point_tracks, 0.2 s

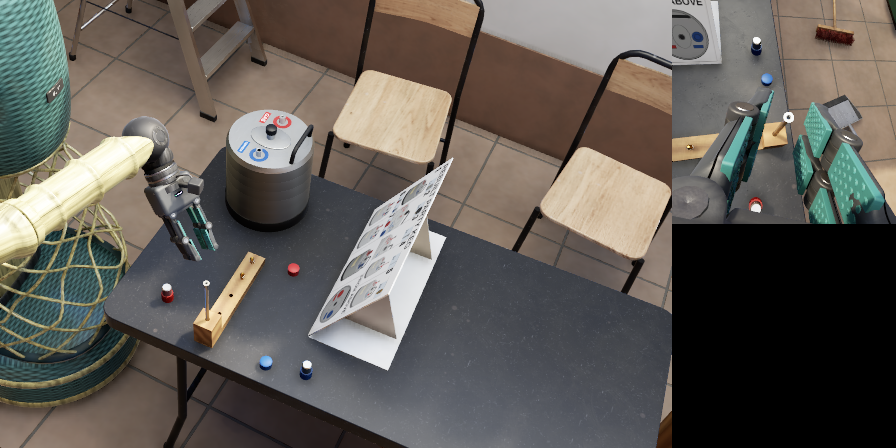R -270 43 1581, 37 86 35, -70 50 -51, 30. Camera 1535, 10 -64 -76
0: (170.3, 191.3, 1.539)
1: (207.1, 238.6, 1.594)
2: (187.0, 251.8, 1.568)

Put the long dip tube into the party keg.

0: (170.6, 203.1, 1.538)
1: (207.3, 250.2, 1.592)
2: (187.2, 263.5, 1.566)
